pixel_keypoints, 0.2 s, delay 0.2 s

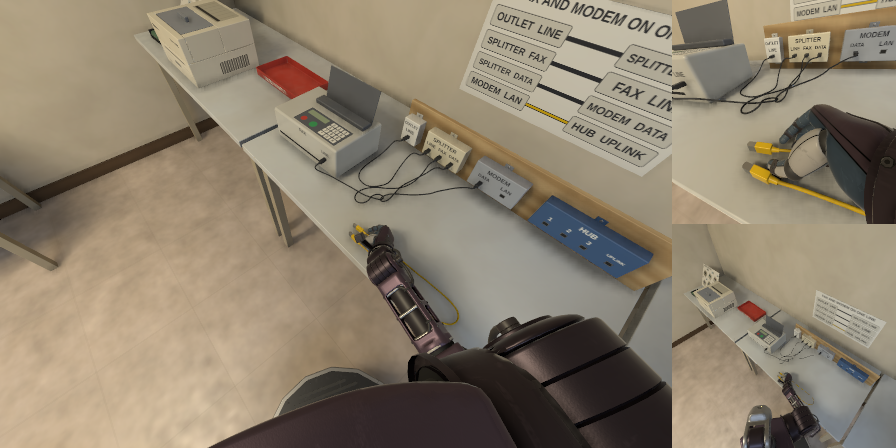R 86 28 763, -48 -4 88, 74 -55 38, 15, tips 13 20 104, 13 58 105, 5 36 63, -9 34 55, -18 32 50. Base. Head -19 55. Camera 655, 0 -57 -82

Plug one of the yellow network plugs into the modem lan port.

R557518501523520499534506503t500500500i500500500m500501501r500500500l501500500 B500500500
